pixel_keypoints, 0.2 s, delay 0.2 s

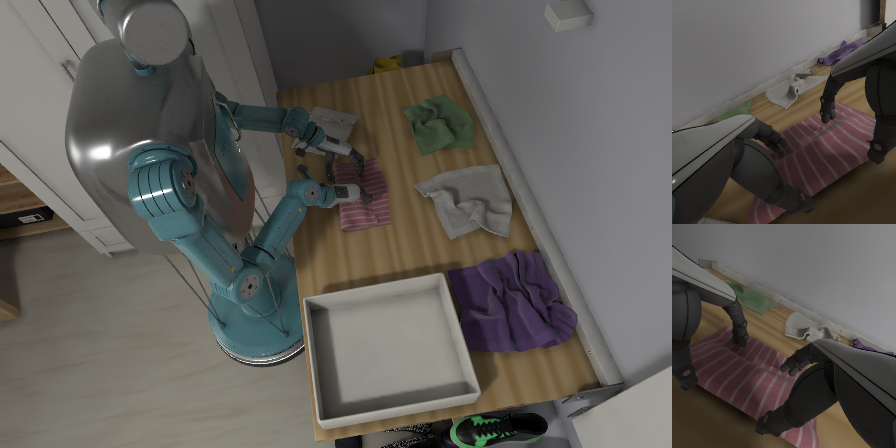R 39 -67 1343, 11 25 96, 98 -18 -7, 73, tips 15 4 126, 21 90 127, 4 95 126. L 26 -153 1400, 19 76 63, -98 19 6, 76, tips 15 -2 126, 21 -93 127, 4 -94 125. Base. Camera 1915, -11 -54 -84

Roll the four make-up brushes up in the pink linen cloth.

R509451512496475511530465511t500494498i500505498m500501499 L501380511494434510522426511t500497500i500501500m500501500 B500500500
